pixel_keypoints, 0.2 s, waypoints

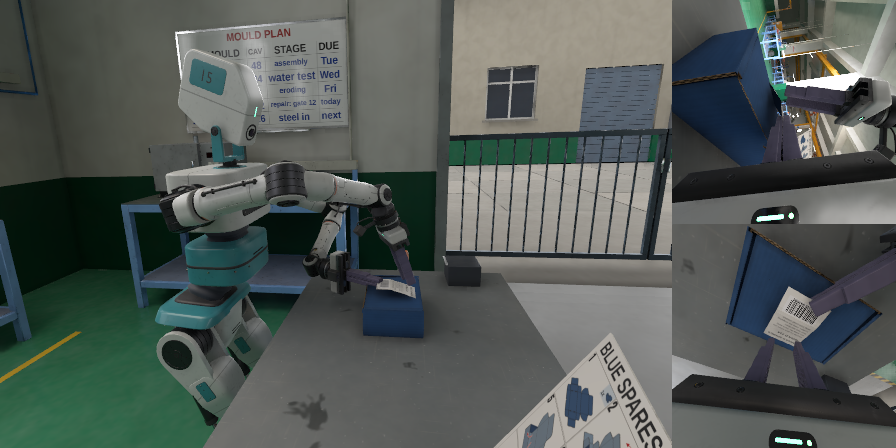R 207 154 1107, 37 89 28, -18 -23 96, 36. L 124 172 1138, 78 12 -62, -3 -97 -23, 0. Base. Camera 544, -4 -97 -23

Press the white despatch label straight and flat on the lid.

R557532503574591503567581503 L509572500540578499540591501 B500500500
